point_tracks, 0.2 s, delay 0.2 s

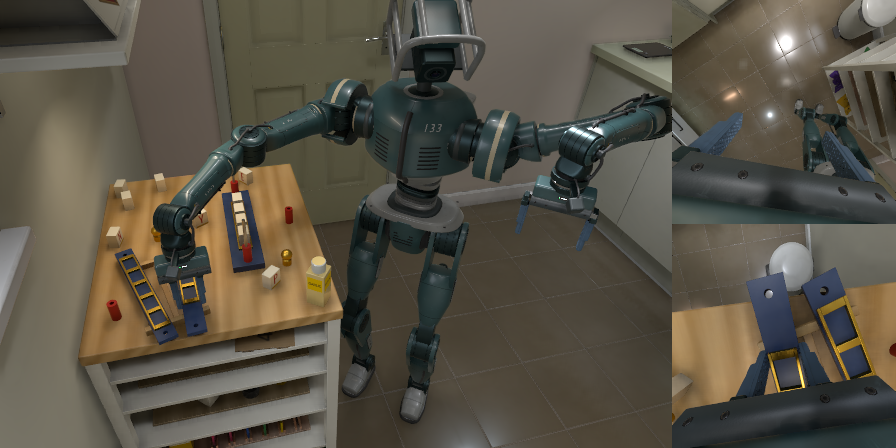R -328 172 1123, 4 87 49, -94 20 -28, 41. L 442 23 1029, -2 79 61, -90 -28 34, 110. Base. Camera 1845, 2 -79 -61
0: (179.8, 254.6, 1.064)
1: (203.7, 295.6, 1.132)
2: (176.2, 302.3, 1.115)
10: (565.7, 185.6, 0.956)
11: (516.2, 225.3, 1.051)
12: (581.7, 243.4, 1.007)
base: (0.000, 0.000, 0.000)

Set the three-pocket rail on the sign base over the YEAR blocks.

0: (185.8, 220.8, 1.076)
1: (206.7, 264.2, 1.142)
2: (184.0, 269.0, 1.128)
10: (565.8, 185.5, 0.956)
11: (516.3, 225.2, 1.051)
12: (581.8, 243.3, 1.007)
